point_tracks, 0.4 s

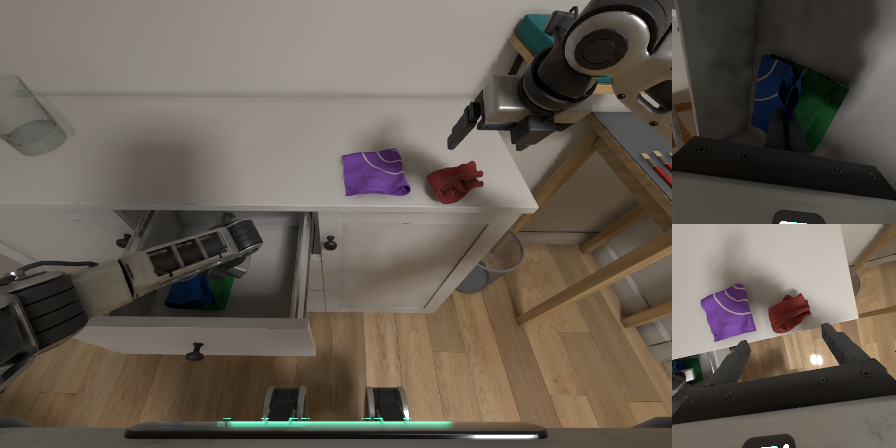R 242 -131 439, 1 18 98, 100 2 -1, 100. L -313 120 673, -63 44 64, 77 38 50, 4. Base. Head 0 54. Camera 1251, 0 -58 -81
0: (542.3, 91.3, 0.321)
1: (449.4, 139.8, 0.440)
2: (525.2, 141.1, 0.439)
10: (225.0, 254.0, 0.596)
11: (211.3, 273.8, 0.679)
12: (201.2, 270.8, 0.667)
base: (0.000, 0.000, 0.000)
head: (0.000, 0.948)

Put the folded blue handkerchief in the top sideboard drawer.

10: (231.4, 256.9, 0.607)
11: (215.3, 275.5, 0.687)
12: (207.3, 273.1, 0.677)
